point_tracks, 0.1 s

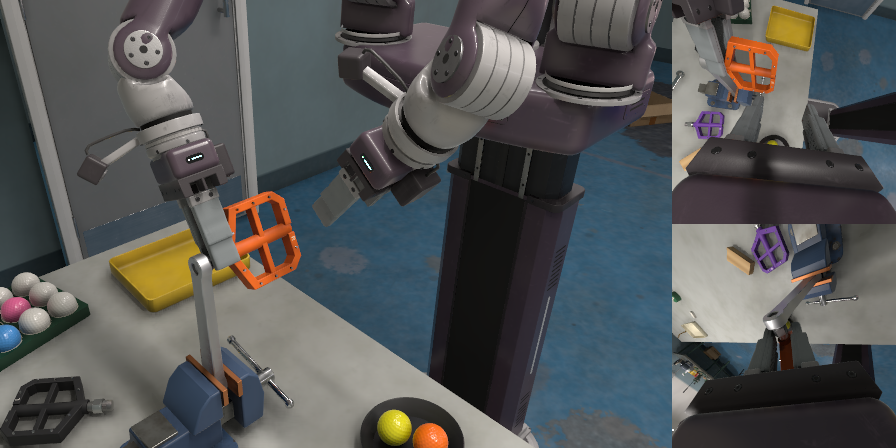R -128 34 647, 33 93 17, -47 0 88, 23. L 13 -26 637, -45 42 78, 72 -35 60, 55. Base. Camera 614, 1 -86 -51
0: (177.9, 150.6, 0.626)
1: (224.8, 254.8, 0.628)
2: (213.2, 253.2, 0.666)
10: (408.5, 140.4, 0.543)
11: (371.1, 188.5, 0.660)
12: (322.0, 210.8, 0.615)
base: (0.000, 0.000, 0.000)

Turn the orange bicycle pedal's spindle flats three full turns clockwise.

0: (167.0, 162.4, 0.660)
1: (220.2, 252.0, 0.640)
2: (218.3, 256.1, 0.658)
10: (409.5, 140.8, 0.543)
11: (371.7, 188.7, 0.660)
12: (322.7, 211.1, 0.614)
